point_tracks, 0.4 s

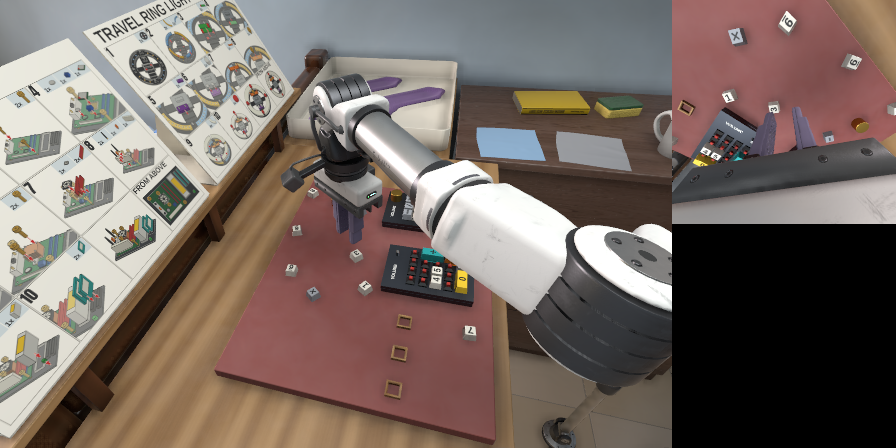R 22 11 654, 6 75 66, -61 -50 62, 24. Camera 1387, -6 -74 -67
0: (345.0, 169.4, 0.574)
1: (356.4, 236.2, 0.640)
2: (339.8, 222.9, 0.667)

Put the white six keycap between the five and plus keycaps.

0: (291.8, 159.6, 0.621)
1: (302.1, 224.5, 0.684)
2: (298.4, 209.2, 0.717)
